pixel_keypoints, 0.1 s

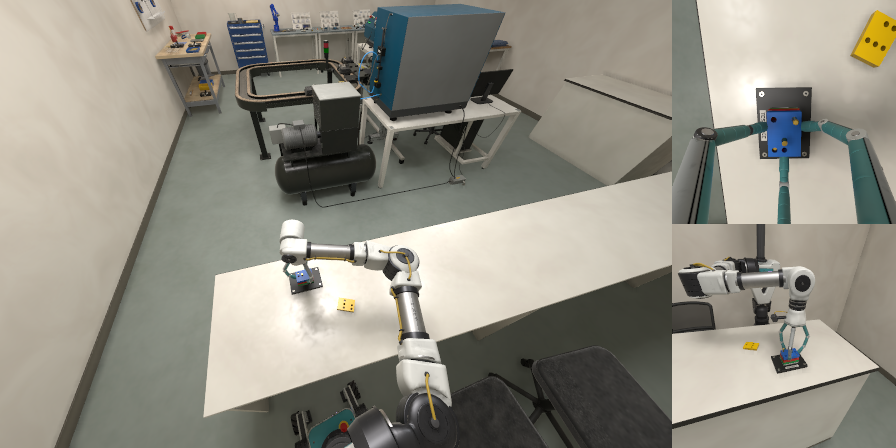R -144 223 977, 1 65 76, -27 73 -63, 55, tips 0 -33 199, 29 17 200, -29 17 199. Camera 945, 0 -65 -76

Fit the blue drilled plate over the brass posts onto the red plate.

R463554503469567498464584507t500509498i488493497m511494497
